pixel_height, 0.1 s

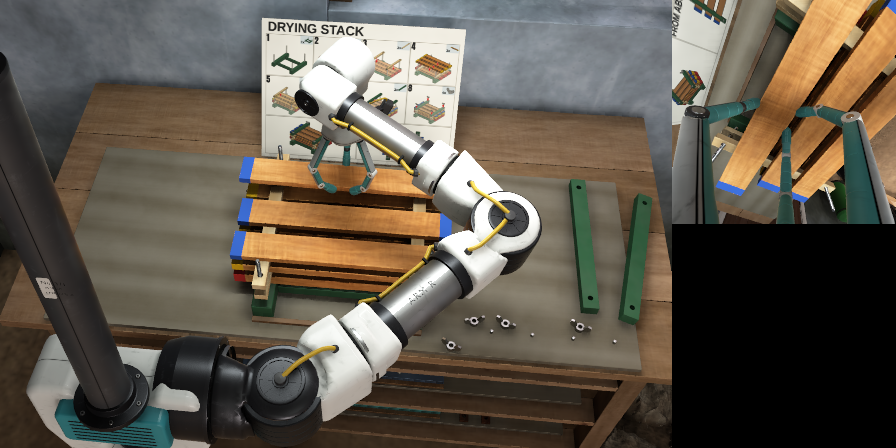R 1 1143 937, -1 100 0, -10 0 -99, 49, tips 0 -46 199, 18 15 197, -18 15 197. Base. Camera 1302, -1 81 59, 100 1 0

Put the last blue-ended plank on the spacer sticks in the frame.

R348185150500499499485t500540491i497472494m502473494 B500500500
